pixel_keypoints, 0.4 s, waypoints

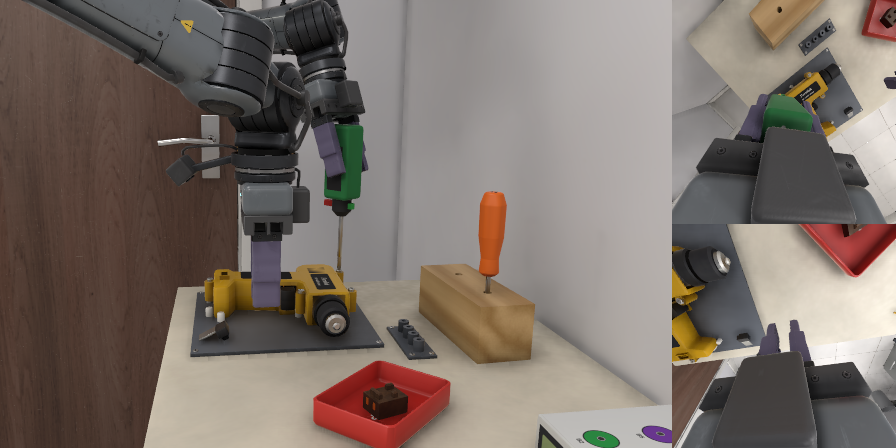R -77 74 690, -2 98 19, 18 19 -96, 18. L 16 -85 923, 25 97 -3, -61 13 -78, 46. Base. Camera 297, 2 -98 -19

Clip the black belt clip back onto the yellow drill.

R394432543412575561414598531 L490267493499387498521385492 B500500500
